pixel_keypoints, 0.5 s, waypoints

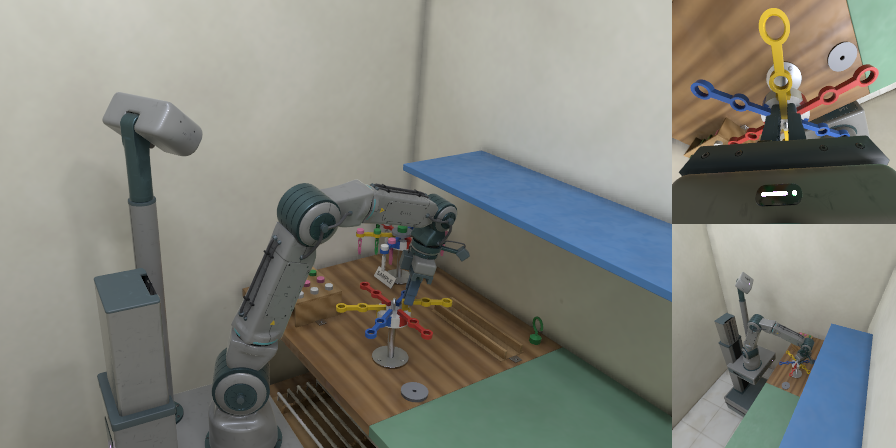R 171 174 1512, -24 89 39, 2 41 -91, 9. Base. Camera 934, 3 -91 -40

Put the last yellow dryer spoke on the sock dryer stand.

R586550504570613501571619506 B500500500
